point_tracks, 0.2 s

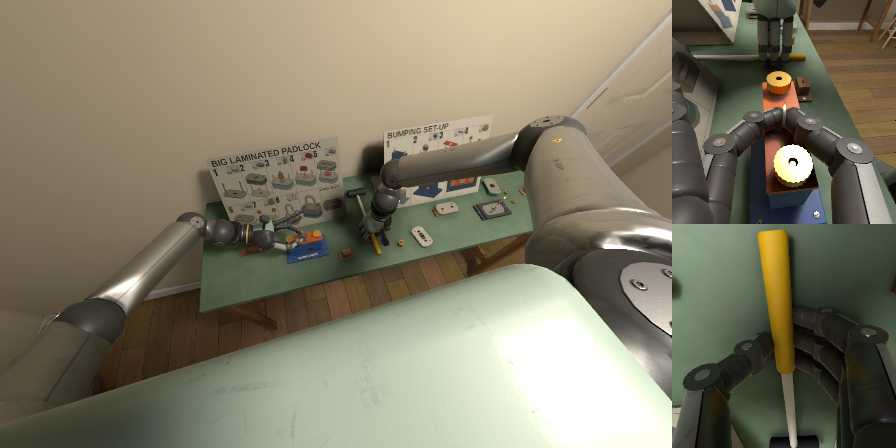R 136 40 832, -2 48 88, -97 20 -13, 13, tips 0 -16 145, 23 14 146, 0 14 147, -23 15 146. L -117 42 732, 95 7 31, 10 87 -49, 0, tips 0 8 144, 23 -87 141, 0 -6 146, -23 -86 142. Base. Head -16 58. Camera 1600, 0 -52 -85
0: (377.6, 217.6, 0.727)
1: (375.8, 232.8, 0.834)
2: (367.4, 234.7, 0.830)
3: (0.000, -0.016, 0.145)
4: (0.023, 0.014, 0.146)
5: (0.000, 0.014, 0.147)
6: (-0.023, 0.015, 0.146)
10: (260.6, 233.7, 0.694)
11: (299.3, 238.5, 0.727)
12: (299.2, 233.0, 0.736)
13: (0.000, 0.008, 0.144)
14: (0.023, -0.087, 0.141)
15: (0.000, -0.006, 0.146)
16: (-0.023, -0.086, 0.142)
base: (0.000, 0.000, 0.000)
head: (-0.286, 1.021)

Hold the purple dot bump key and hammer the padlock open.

0: (377.6, 217.8, 0.727)
1: (374.3, 233.4, 0.834)
2: (369.1, 234.5, 0.832)
3: (0.000, 0.005, 0.134)
4: (0.023, 0.002, 0.142)
5: (0.000, 0.001, 0.142)
6: (-0.023, 0.003, 0.142)
10: (260.5, 233.6, 0.694)
11: (299.2, 238.4, 0.727)
12: (299.1, 232.9, 0.736)
13: (0.000, -0.012, 0.133)
14: (0.023, -0.089, 0.139)
15: (0.000, 0.024, 0.126)
head: (-0.284, 1.019)
